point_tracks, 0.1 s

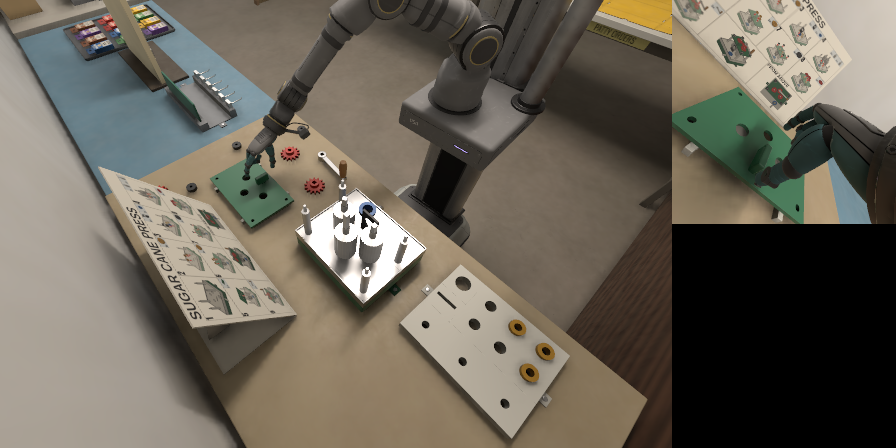R -216 -156 874, -18 67 72, -74 40 -55, 49, tips 13 -3 105, 13 80 105, 5 37 62. Base. Camera 718, -1 -55 -83
0: (258.7, 130.5, 0.787)
1: (269.1, 164.5, 0.893)
2: (247.9, 171.7, 0.855)
3: (0.013, -0.003, 0.105)
4: (0.013, 0.080, 0.105)
5: (0.005, 0.037, 0.062)
base: (0.000, 0.000, 0.000)

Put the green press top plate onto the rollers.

0: (259.6, 135.7, 0.802)
1: (268.7, 168.9, 0.906)
2: (250.1, 175.4, 0.872)
3: (0.013, 0.001, 0.105)
4: (0.013, 0.075, 0.105)
5: (0.006, 0.037, 0.063)
